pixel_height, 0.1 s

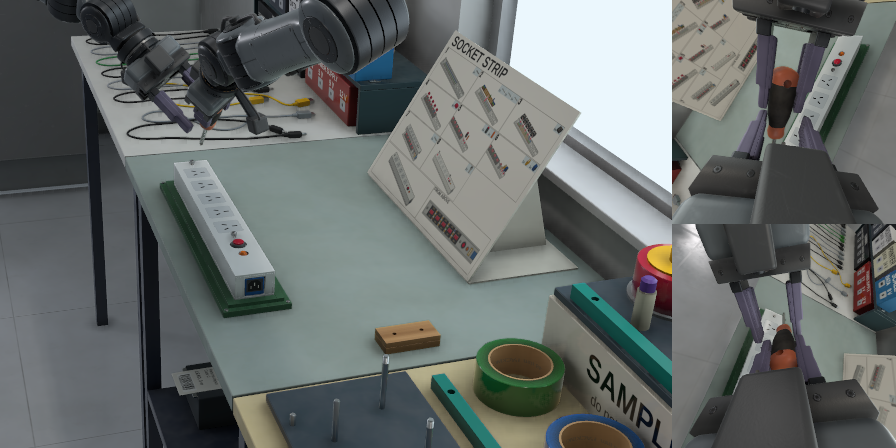R -163 586 1570, -19 66 73, 63 -49 61, 32. L -187 603 1594, 72 63 -30, -66 47 -58, 47. Base. Camera 786, 2 44 90, 100 -5 0

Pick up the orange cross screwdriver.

R221097224489483476468 L181136156479494520498 B500500500
